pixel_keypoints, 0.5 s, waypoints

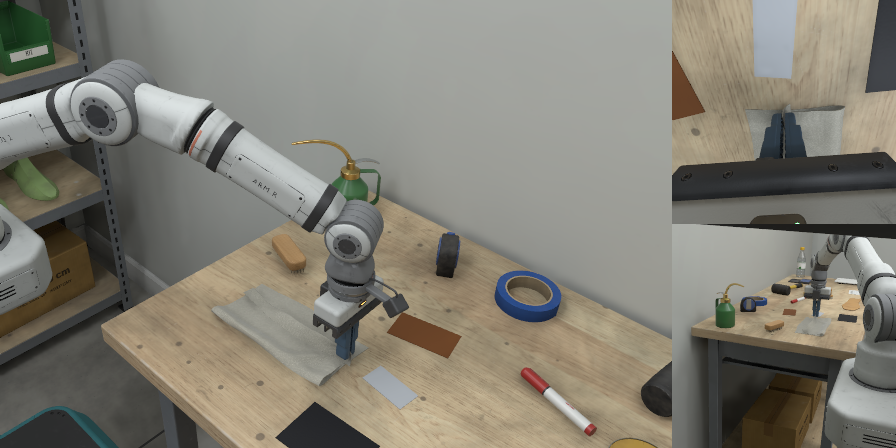R 15 195 1053, -5 83 56, -64 41 -65, 3. Camera 781, 4 -82 -57

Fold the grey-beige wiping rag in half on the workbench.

R513595500516674504501692496
